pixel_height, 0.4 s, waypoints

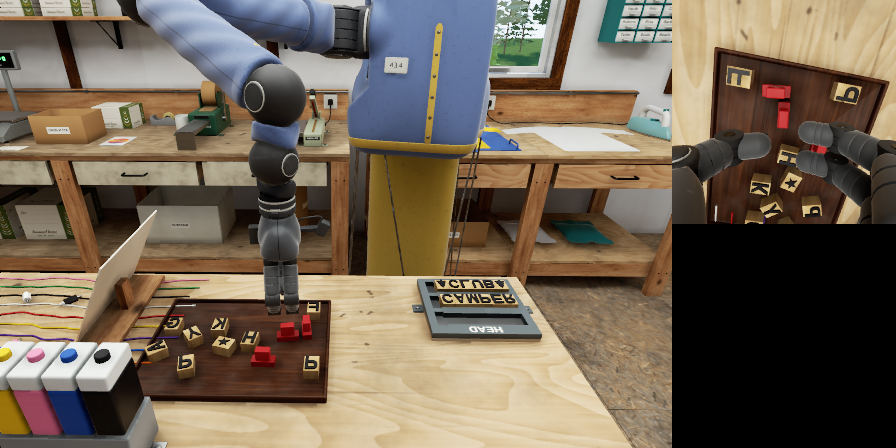R -95 455 612, 0 100 1, 11 1 -99, 24, tips 0 -24 159, 15 23 160, -15 23 160. Base. Camera 554, 0 44 90, 100 0 0

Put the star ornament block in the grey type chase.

R232318074499539501501t500500500i500499500m500500500 B500500500
